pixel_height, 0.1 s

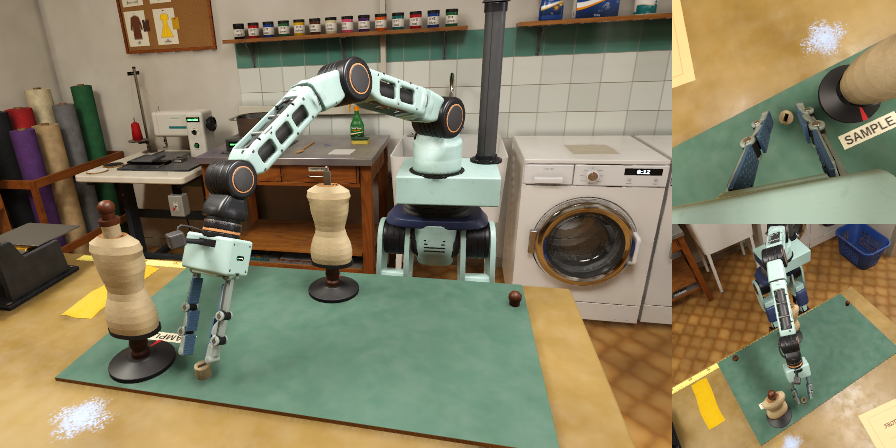R -246 452 648, -21 88 -42, -89 0 45, 43. Base. Camera 517, -2 36 93, 100 5 0

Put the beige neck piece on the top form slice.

R200344065500500500500 B500500500
